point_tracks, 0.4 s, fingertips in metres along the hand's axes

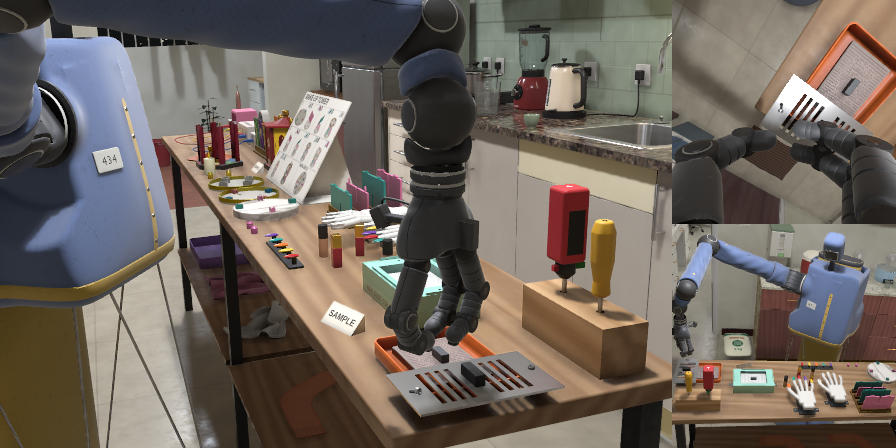R 114 137 857, 2 96 26, 65 -21 73, 16, tips 0 -20 159, 15 19 160, -15 18 160. Base. Camera 1300, -4 -97 -25
0: (435.4, 242.2, 0.825)
1: (424.6, 347.1, 0.844)
2: (442.1, 336.8, 0.870)
3 thumb: (0.000, -0.020, 0.159)
4 index: (0.015, 0.019, 0.160)
5 middle: (-0.015, 0.018, 0.160)
base: (0.000, 0.000, 0.000)

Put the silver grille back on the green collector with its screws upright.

0: (429.8, 244.1, 0.821)
1: (416.4, 348.1, 0.843)
2: (441.3, 340.6, 0.861)
